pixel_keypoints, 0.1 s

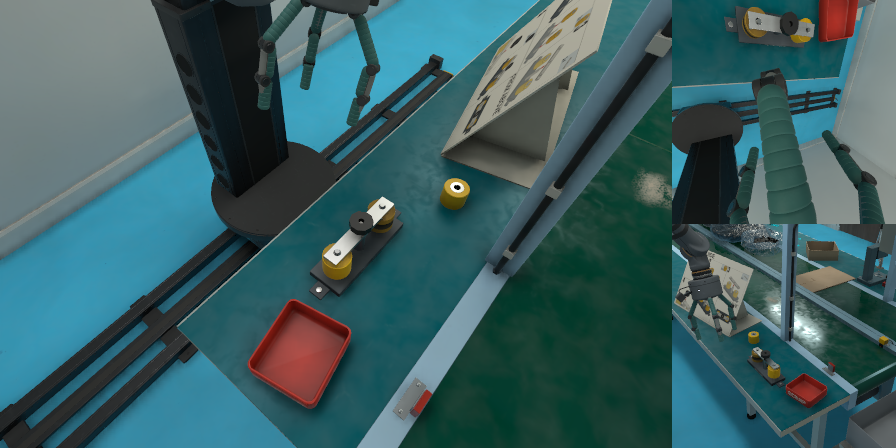R -43 -172 575, -24 77 59, 12 63 -77, 128. Camera 1299, 1 -57 -82

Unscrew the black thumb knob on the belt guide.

R498209475488313487466372479
